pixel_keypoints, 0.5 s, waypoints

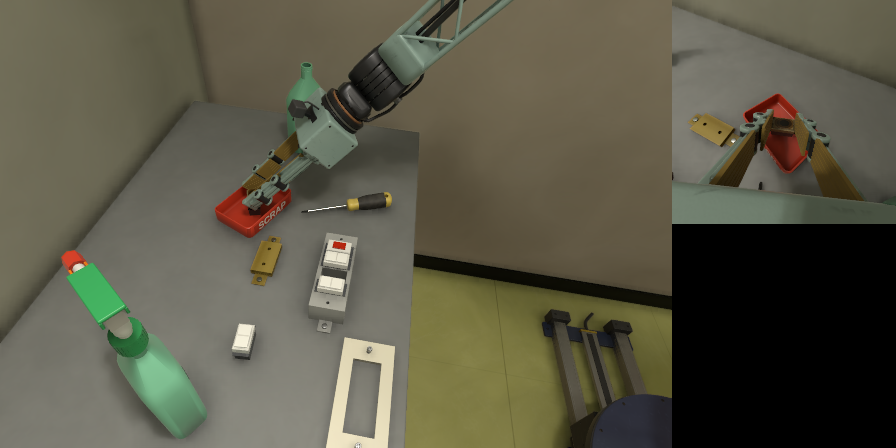R -169 -71 829, -73 55 41, -18 -73 66, 42. Base. Camera 631, 5 -67 -74

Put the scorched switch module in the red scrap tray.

R458396500420467495418431505
